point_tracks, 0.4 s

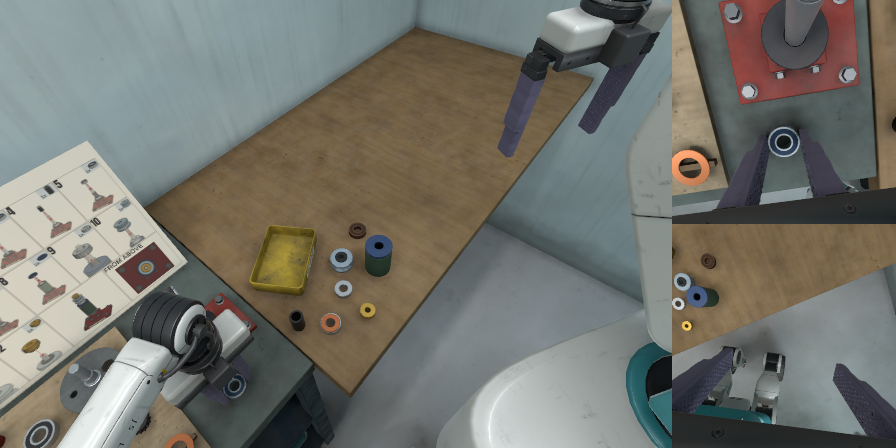R 308 -130 521, 5 62 78, 95 -28 16, 128. L -175 274 615, 6 62 78, 67 -60 43, 39. Base. Camera 658, -6 -62 -78
0: (589.7, 49.8, 0.428)
1: (503.7, 145.3, 0.510)
2: (591.4, 120.8, 0.533)
10: (209.5, 360.7, 0.522)
11: (245.9, 370.2, 0.628)
12: (218.6, 397.8, 0.602)
base: (0.000, 0.000, 0.000)

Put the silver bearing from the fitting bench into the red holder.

0: (589.7, 49.8, 0.428)
1: (503.8, 145.3, 0.510)
2: (591.5, 120.8, 0.533)
10: (202.8, 353.7, 0.500)
11: (232.7, 373.7, 0.598)
12: (222.8, 383.5, 0.589)
